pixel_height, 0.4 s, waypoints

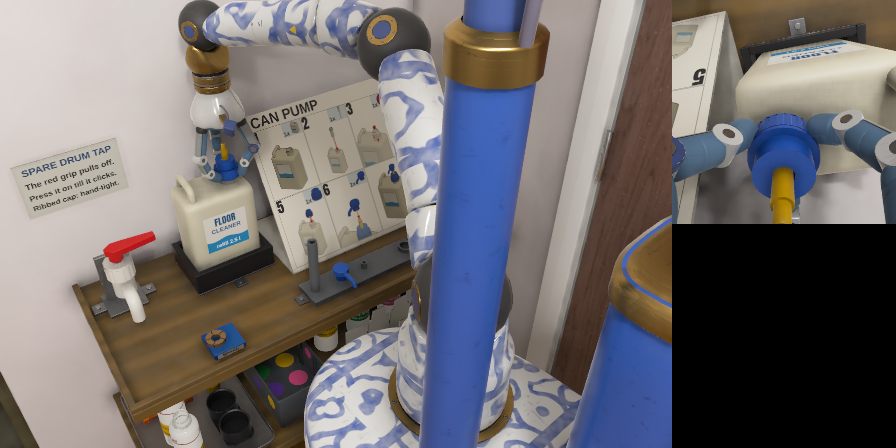R -212 578 964, 1 100 -3, -99 2 13, 37, tips 0 -27 146, 25 10 146, -21 15 145. Base. Camera 781, -2 59 81, 100 3 0

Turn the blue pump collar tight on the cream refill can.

R225167204499501500485t500533481i458483470m533475474 B500500500
